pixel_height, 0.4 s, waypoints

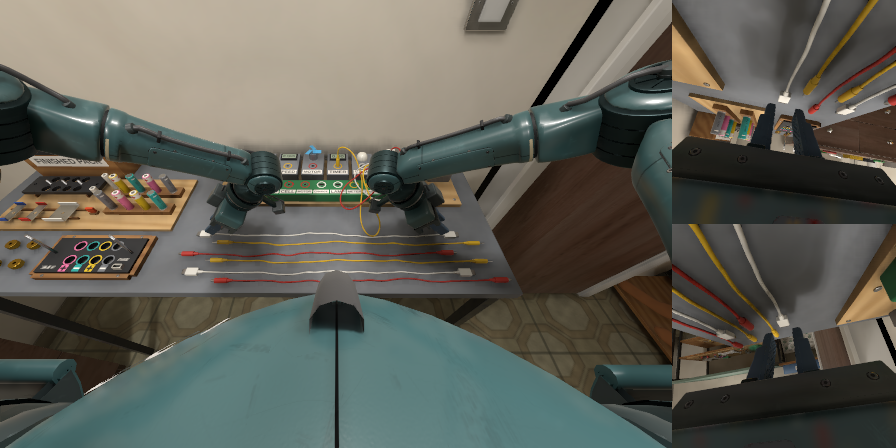R 236 423 332, 71 70 -1, 1 0 100, 23. L -276 424 333, -71 70 1, -1 0 -100, 23. Base. Head 0 52. Camera 469, 0 79 62, 100 0 0

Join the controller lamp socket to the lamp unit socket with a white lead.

R446231015501499501500 L207230016500499499501 B500500500
